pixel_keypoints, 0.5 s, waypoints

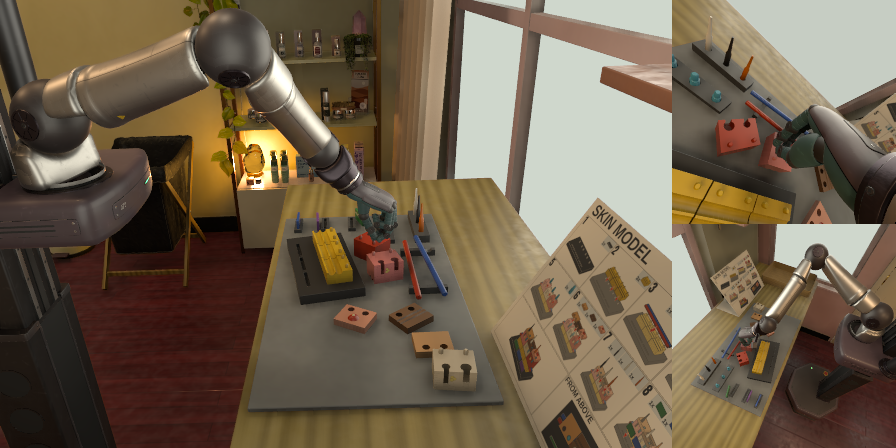R 87 23 1138, 4 90 43, 99 -8 8, 0, tips 15 42 124, 24 50 125, 6 51 125, -9 40 63, -21 39 58. Base. Camera 615, -4 -90 -43

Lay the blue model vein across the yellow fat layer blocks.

R550431494542510494557508495t500489500i500510500m500511500r499501501l500500501 B500500500
